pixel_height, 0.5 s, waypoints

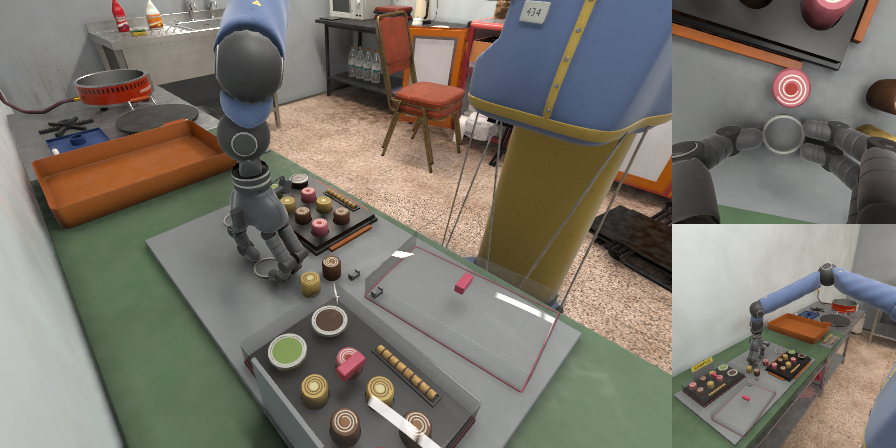R -141 469 498, 0 100 -1, 80 0 -60, 44, tips 0 -36 159, 15 31 160, -15 31 160. Camera 490, -1 60 80, 100 2 0

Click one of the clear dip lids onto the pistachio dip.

R266262028500500500485t500503500i500498499m500498499
